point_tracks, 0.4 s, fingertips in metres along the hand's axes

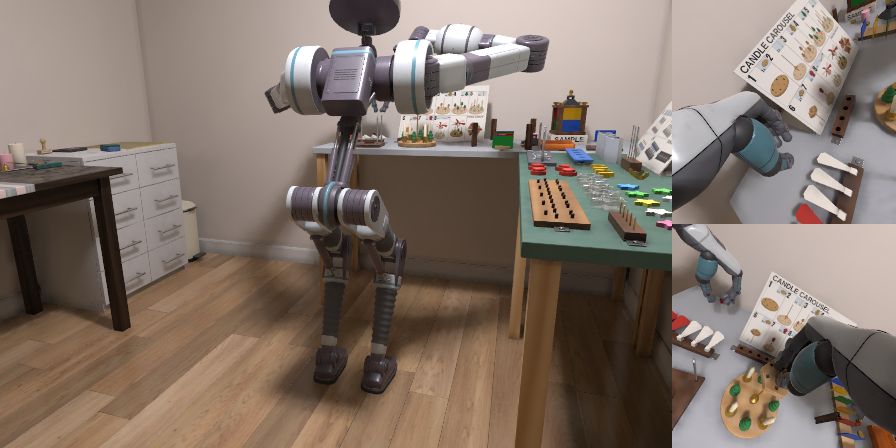R 368 -584 2127, -1 94 35, 42 -31 85, 5, tips 21 45 153, 34 69 155, 9 72 154. L 220 -584 2400, 2 97 25, -87 14 -48, 20, tips 21 -38 153, 34 -78 154, 9 -78 154. Base. Camera 1032, -2 -97 -26
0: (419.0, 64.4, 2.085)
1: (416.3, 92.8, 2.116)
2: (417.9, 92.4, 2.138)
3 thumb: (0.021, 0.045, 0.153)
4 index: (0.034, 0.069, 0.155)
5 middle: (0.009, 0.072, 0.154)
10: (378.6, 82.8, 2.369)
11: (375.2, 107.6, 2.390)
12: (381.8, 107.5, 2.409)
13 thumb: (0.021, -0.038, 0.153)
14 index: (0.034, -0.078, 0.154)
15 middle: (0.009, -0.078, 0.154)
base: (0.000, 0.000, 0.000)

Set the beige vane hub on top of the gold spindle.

0: (419.0, 66.6, 2.088)
1: (416.5, 94.9, 2.121)
2: (417.7, 94.6, 2.138)
3 thumb: (0.023, 0.055, 0.150)
4 index: (0.032, 0.064, 0.153)
5 middle: (0.008, 0.067, 0.152)
10: (378.7, 82.8, 2.369)
11: (375.3, 107.6, 2.390)
12: (381.8, 107.4, 2.409)
14 index: (0.034, -0.078, 0.155)
15 middle: (0.009, -0.079, 0.154)
